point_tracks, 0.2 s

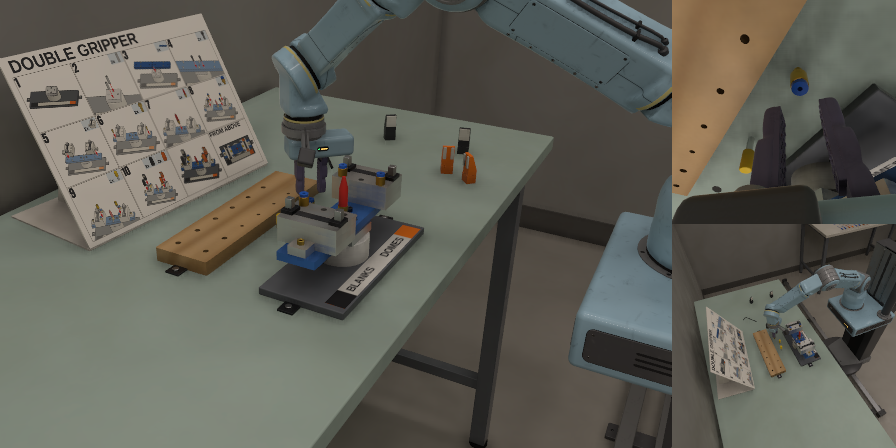R -52 -62 1209, -2 89 45, 96 -11 27, 24. Base. Camera 549, 2 -89 -45
0: (302.9, 113.7, 1.156)
1: (289.6, 186.2, 1.204)
2: (315.7, 183.5, 1.215)
base: (0.000, 0.000, 0.000)

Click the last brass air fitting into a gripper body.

0: (303.3, 115.4, 1.159)
1: (290.0, 187.7, 1.207)
2: (316.0, 184.9, 1.219)
